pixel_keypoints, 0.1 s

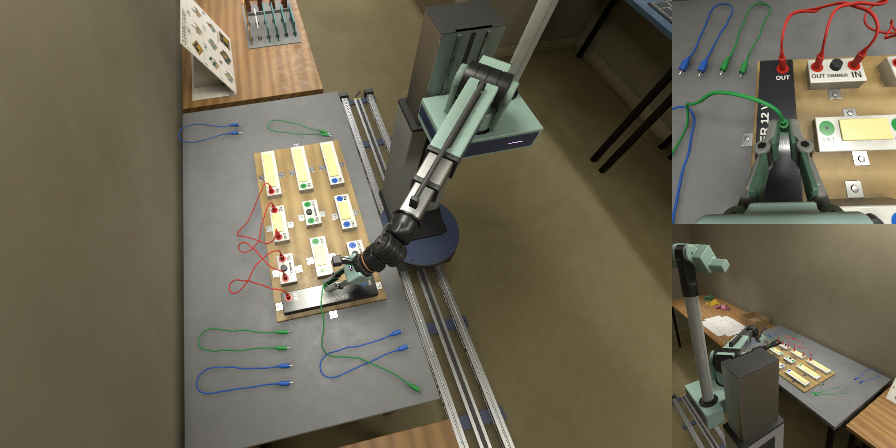R -18 181 1086, -70 49 52, -21 -84 51, 12. Base. Camera 1096, 0 -52 -86

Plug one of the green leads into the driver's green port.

R522565506494596509492586504 B500500500
